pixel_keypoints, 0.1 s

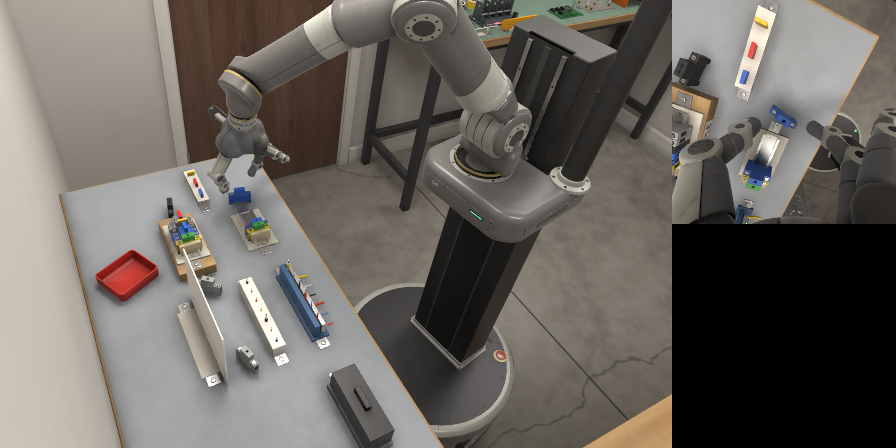R -232 -112 1304, -18 61 77, 68 -49 55, 62, tips 0 -44 176, 30 122 159, 0 42 178, -30 125 157. Camera 1831, 9 -71 -70

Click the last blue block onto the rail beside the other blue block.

R401371503385436505420423496t500500500i500504496m500500500r500500500
